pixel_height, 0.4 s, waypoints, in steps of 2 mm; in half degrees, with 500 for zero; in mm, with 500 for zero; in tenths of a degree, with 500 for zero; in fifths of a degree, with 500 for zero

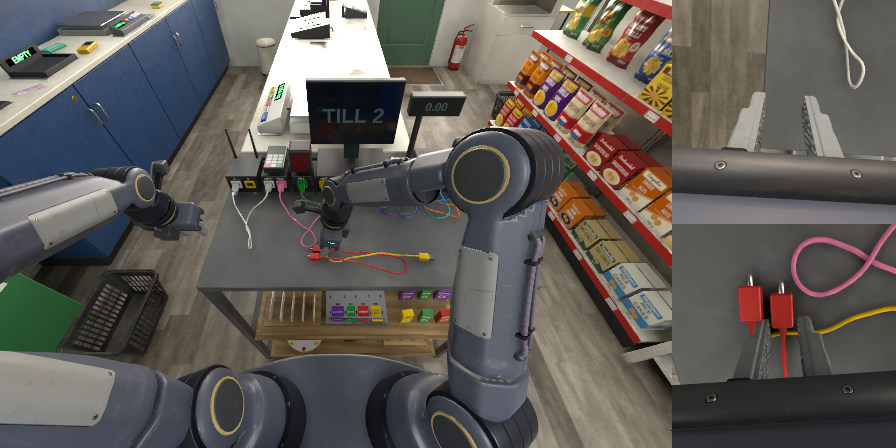R -32 609 397, -21 98 0, 1 1 100, 23. L -335 496 370, 0 94 34, 100 0 0, 31. Base. Head 0 52. Camera 1506, 0 79 62, 100 0 0

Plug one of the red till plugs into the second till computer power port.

R320247448501500516500 L194230505500500500500 B500500500 E500499
